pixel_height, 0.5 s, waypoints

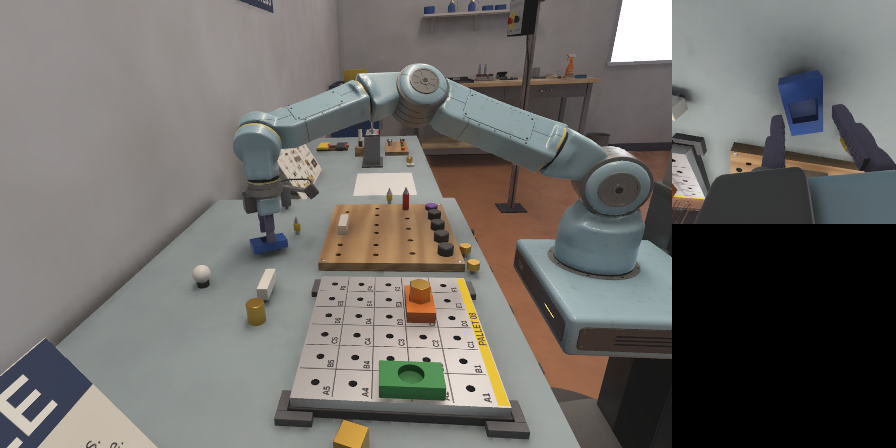R -149 330 752, 0 100 0, -39 0 92, 48. Base. Camera 359, -2 38 92, 100 5 0

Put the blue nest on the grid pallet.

R270243008 B500500500
